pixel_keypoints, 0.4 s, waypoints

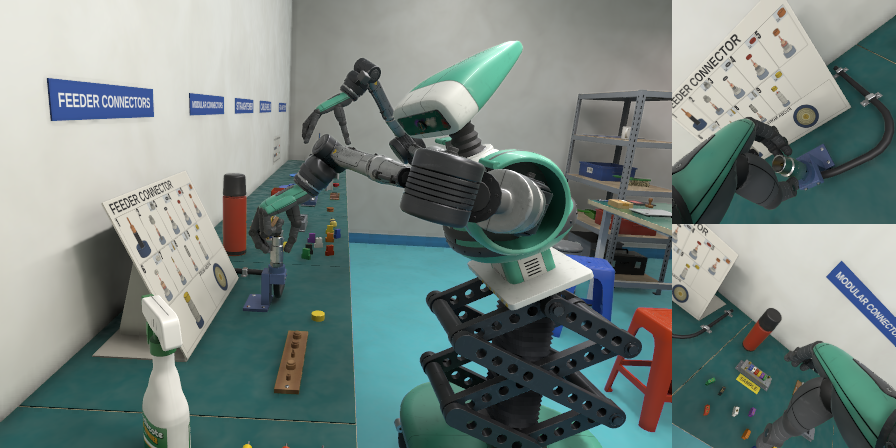R -25 -238 1328, -4 97 23, -100 -3 -6, 96, tips 15 -12 123, 21 106 124, 4 106 125, -13 107 122, -28 104 102. L -122 45 964, -5 97 23, 100 4 8, 29, tips 14 -25 124, 23 -69 125, 7 -69 125, -10 -41 65, -22 -40 58. Camera 1075, 5 -97 -24

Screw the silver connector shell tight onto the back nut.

R492308500510375500470372500 L443444501451528517429533483t500500500i500501500m500500500r500501501l501500501
